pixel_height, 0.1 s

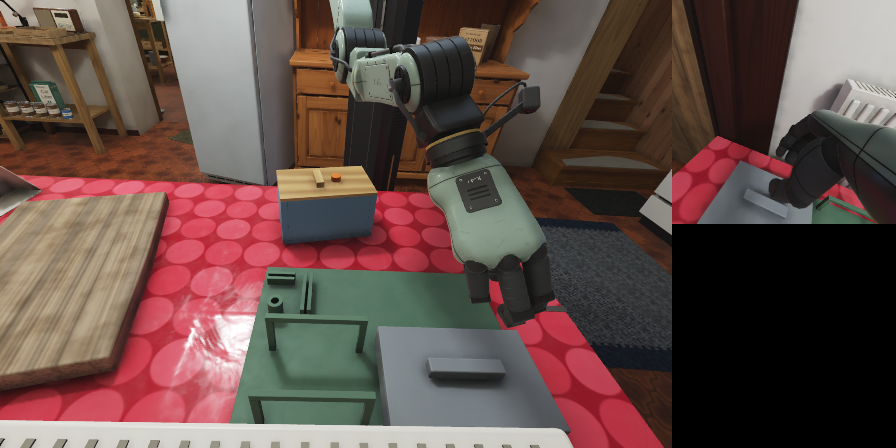R 221 275 253, 39 92 0, 0 0 -100, 36, tips 19 29 148, 31 83 150, 9 84 150, -14 49 80. Base. Camera 539, 3 60 80, 100 -5 0

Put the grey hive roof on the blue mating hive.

R498297244500500500501t500500500r500500499 B500500500
